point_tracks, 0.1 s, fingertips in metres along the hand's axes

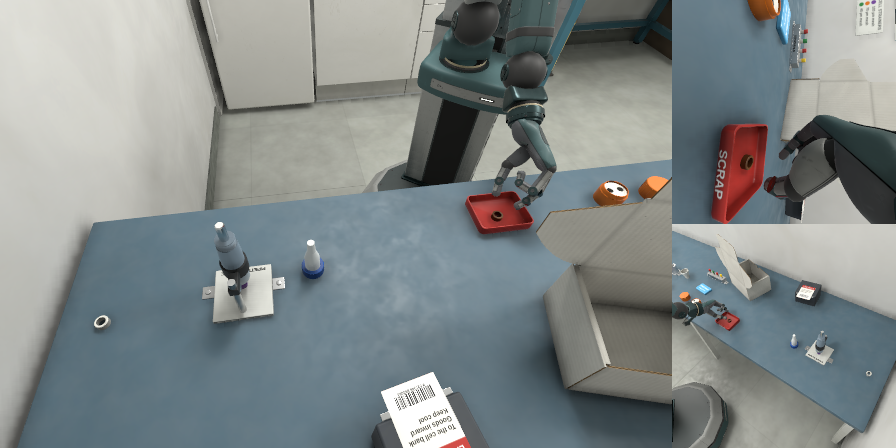R 334 -54 701, -52 82 25, 66 57 -50, 18, tips 15 23 125, 15 70 125, 6 43 74. Base. Camera 576, 0 -63 -78
0: (549.3, 140.8, 0.671)
1: (499.4, 190.1, 0.711)
2: (517.1, 200.5, 0.692)
3 thumb: (0.015, 0.023, 0.125)
4 index: (0.015, 0.070, 0.125)
5 middle: (0.006, 0.043, 0.074)
base: (0.000, 0.000, 0.000)

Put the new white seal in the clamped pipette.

0: (549.3, 140.8, 0.671)
1: (499.4, 190.1, 0.711)
2: (517.0, 200.5, 0.692)
3 thumb: (0.015, 0.024, 0.124)
5 middle: (0.006, 0.044, 0.074)
base: (0.004, 0.000, -0.004)
